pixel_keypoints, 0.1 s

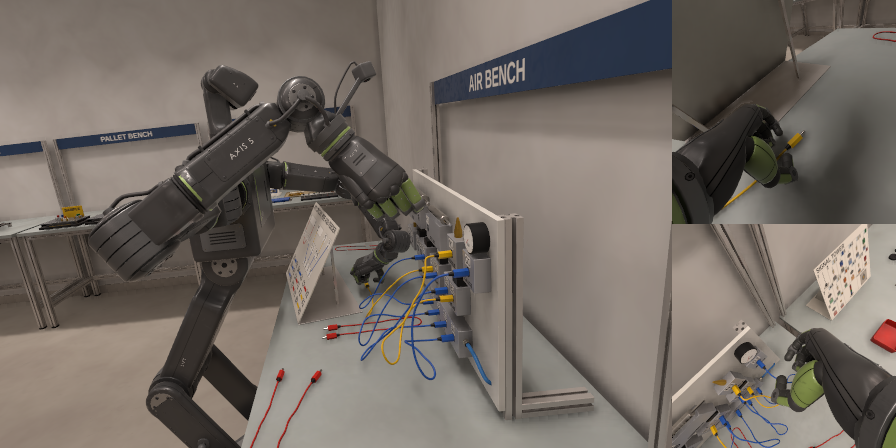R 110 -32 632, 51 50 70, 50 48 -72, 14, tips 17 27 106, 17 67 108, 6 44 74, -10 40 66, -21 39 60. L 108 194 1323, 13 82 56, 95 6 -32, 18, tips 17 -24 106, 17 -70 108, 7 -44 75, -10 -40 66, -21 -39 59. Base. Camera 554, -11 -96 -25

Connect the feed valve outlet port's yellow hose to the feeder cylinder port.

R534398500562462498574474503t500500500i499500500m500500500r500500500l500500500 L527546505538589504524586506t500500500i500500500m500500500l500500500
